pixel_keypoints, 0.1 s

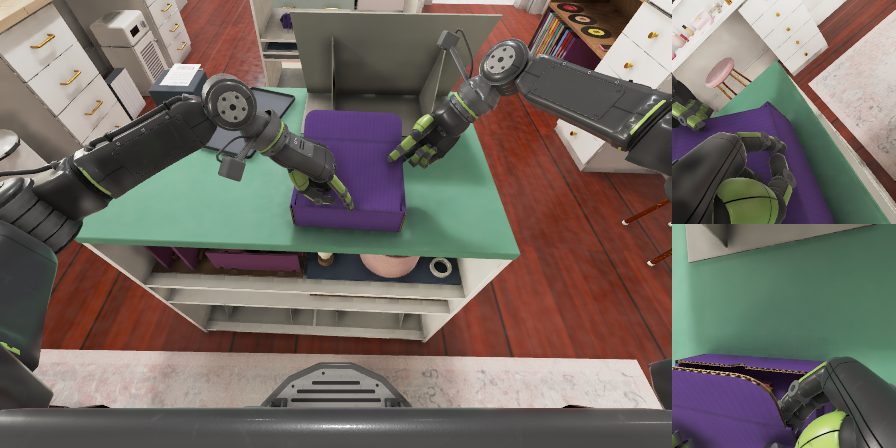R 108 -124 552, -78 62 -3, 3 7 100, 4, tips 15 34 124, 22 53 124, 7 52 126, -10 43 56, -22 42 51. L -38 -46 548, 3 55 83, -100 -2 4, 0, tips 33 -78 94, 30 -113 120, 5 -40 64, -10 -38 59, -22 -38 54. Base. Head 0 55. Camera 1225, 0 -57 -82

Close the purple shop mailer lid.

R606345507560399501557406513t500496500i500505500m500505500r500500500l500500500 L474394510474464508484465509t500500500i496505502m500500500r500501501l500501500 B500500500 E501500
